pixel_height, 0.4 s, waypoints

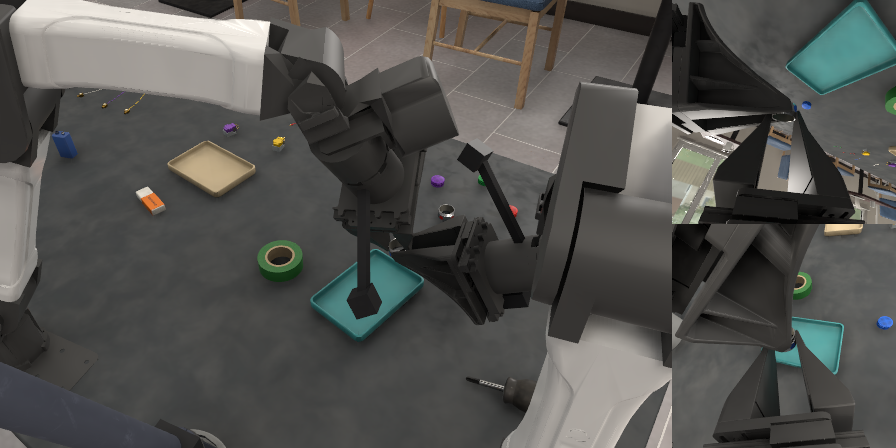R 61 461 462, -82 48 32, 38 2 93, 23. L 51 454 462, 35 83 44, -92 21 34, 23. Camera 580, -3 67 74, 100 4 0

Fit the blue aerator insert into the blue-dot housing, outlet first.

R404248118500500500490 L395242128500500500515
